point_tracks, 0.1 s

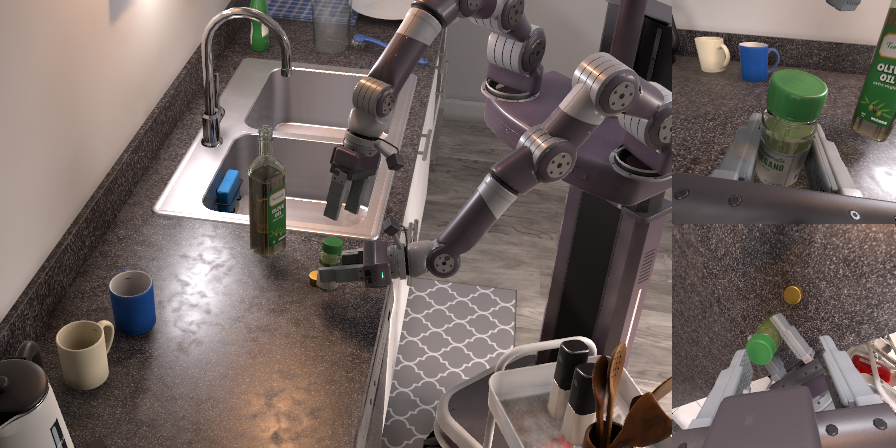R 12 -29 1821, -26 91 33, 51 -16 85, 69. L -18 84 1827, -99 9 7, 2 -46 89, 43. Camera 1189, 2 -82 -57
0: (358.2, 149.4, 1.782)
1: (329.6, 211.5, 1.784)
2: (352.8, 204.8, 1.859)
10: (387.9, 261.4, 1.818)
11: (325.9, 258.5, 1.854)
12: (324.8, 275.0, 1.799)

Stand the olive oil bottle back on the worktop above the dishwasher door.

0: (355.4, 141.9, 1.818)
1: (325.6, 201.4, 1.799)
2: (337.6, 196.7, 1.888)
10: (374.3, 265.1, 1.799)
11: (311.6, 266.5, 1.829)
12: (311.6, 282.3, 1.784)
